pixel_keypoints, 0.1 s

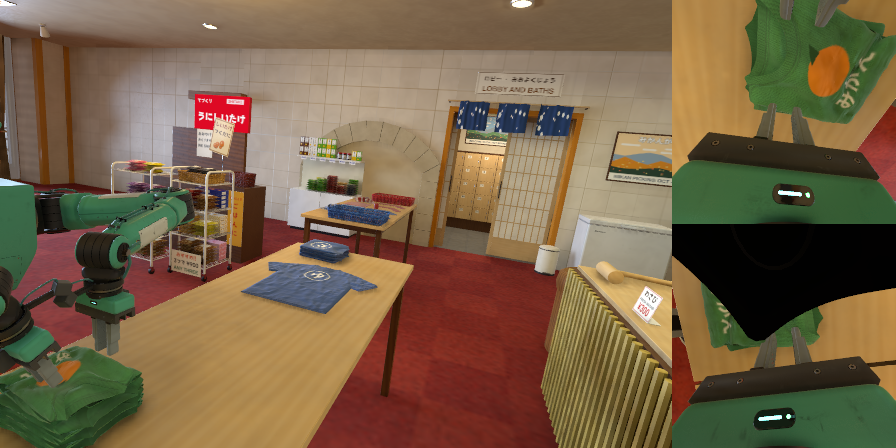R -519 274 665, 4 82 56, 94 16 -31, 23. L -480 255 773, -10 97 21, -93 -16 32, 23. Base. Camera 593, 10 -97 -20

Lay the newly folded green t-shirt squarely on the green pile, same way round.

R183684497210742497227752497 L277619495271695495286703495 B500500500
